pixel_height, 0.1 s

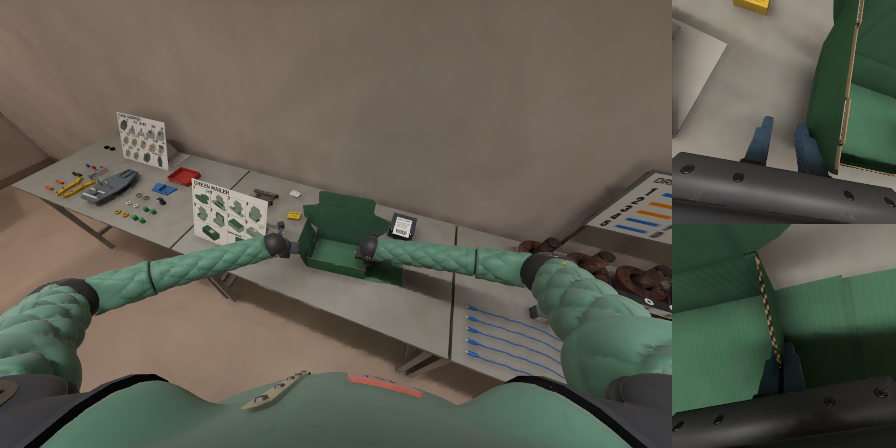R 147 911 545, 6 94 34, 98 1 -20, 2. L -183 833 555, 18 84 51, 98 -9 -20, 28. Base. Head 0 50. Camera 939, 0 77 64, 100 0 0

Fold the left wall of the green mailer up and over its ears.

R366259017499499499498 L301242124478504483529 B500500500 E500500
